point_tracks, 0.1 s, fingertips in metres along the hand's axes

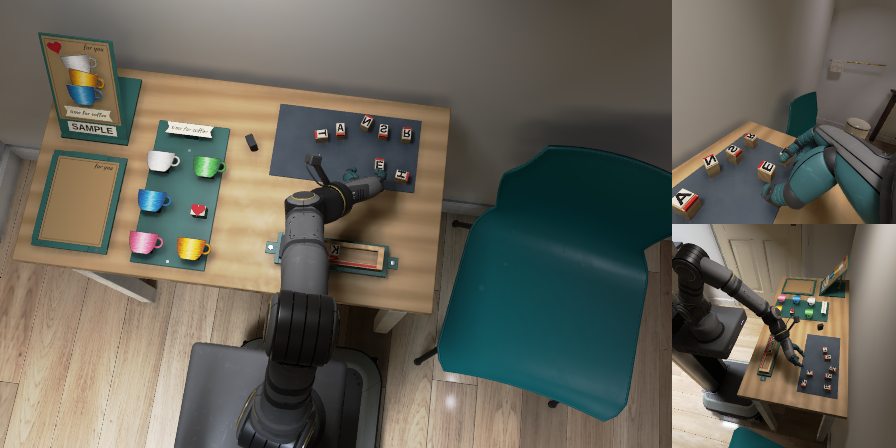R 57 -102 1255, 2 -42 91, 100 4 0, 20, tips 12 16 104, 12 62 105, 5 36 62. Base. Camera 2068, 1 -25 -97
0: (365.7, 193.9, 1.146)
1: (354.1, 170.0, 1.255)
2: (374.9, 171.0, 1.255)
3 thumb: (0.012, 0.016, 0.104)
4 index: (0.012, 0.062, 0.105)
5 middle: (0.005, 0.036, 0.062)
base: (0.000, 0.000, 0.000)

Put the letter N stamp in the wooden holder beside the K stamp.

0: (379.7, 181.7, 1.152)
1: (358.7, 161.6, 1.260)
2: (379.0, 158.3, 1.262)
3 thumb: (0.013, 0.016, 0.104)
5 middle: (0.005, 0.036, 0.063)
